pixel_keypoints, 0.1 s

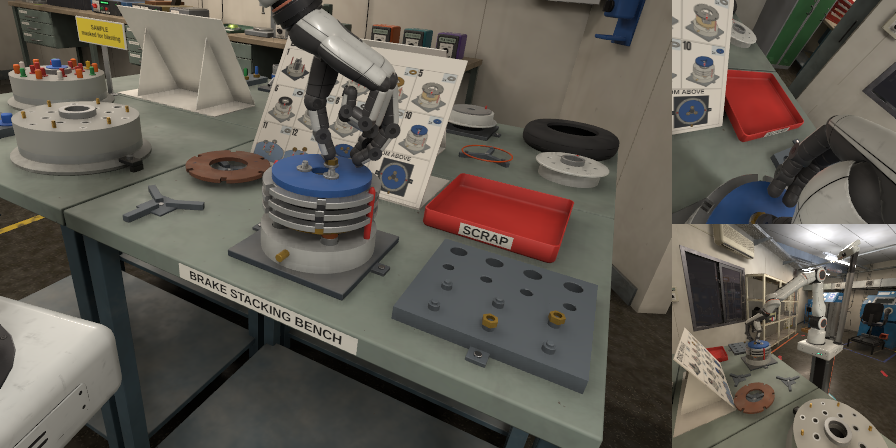R 15 -109 693, -9 88 47, 99 4 11, 21, tips 29 42 177, 33 85 178, 9 86 177, -14 60 81, -32 59 73. Base. Camera 1264, 7 -89 -46

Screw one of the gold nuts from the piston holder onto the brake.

R509266514494390512510391509t492518496i500500500m500499500r500500500l500500500 B500500500
